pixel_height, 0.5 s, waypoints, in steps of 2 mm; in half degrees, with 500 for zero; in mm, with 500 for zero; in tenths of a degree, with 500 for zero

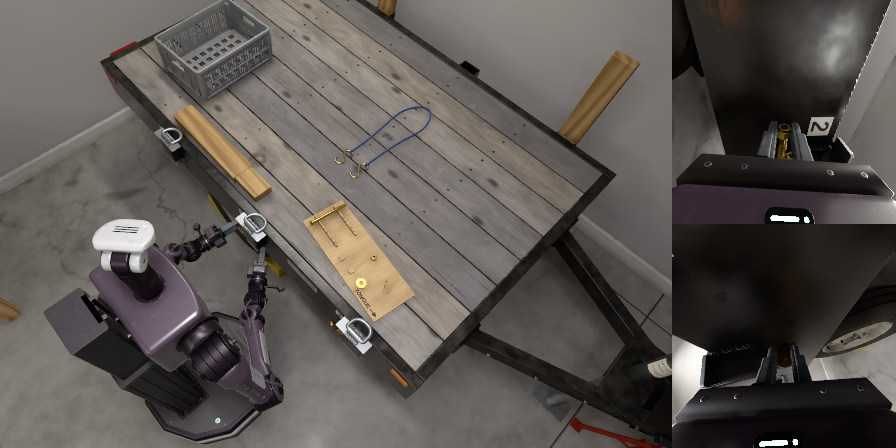R -220 1610 757, 4 12 99, -11 99 -12, 18. L -333 1612 880, 83 -15 53, -11 -99 -11, 18. Base. Camera 2246, 3 88 48, 100 -4 0

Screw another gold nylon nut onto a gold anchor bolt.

R262250319475500529482 L236223316535500462482 B501500500
